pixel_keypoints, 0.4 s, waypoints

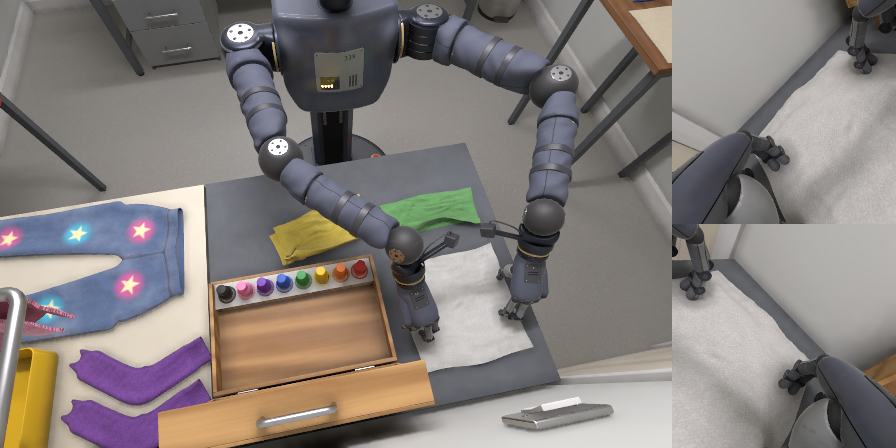R 184 204 837, 1 42 91, 38 84 -39, 67, tips 15 6 124, 24 88 126, 7 88 125, -10 41 66, -21 39 60. L 387 162 853, 1 41 91, 3 -91 41, 67, tips 15 -6 124, 24 -87 126, 6 -88 125, -10 -41 66, -22 -39 59. Base. Camera 863, -1 -42 -91

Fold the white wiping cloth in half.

R591615503572609500588657505t500506500i500496500m500495500r500500500l500500500 L688582503662579501667628505t500495500i500504500m500505500l501500499 B500500500
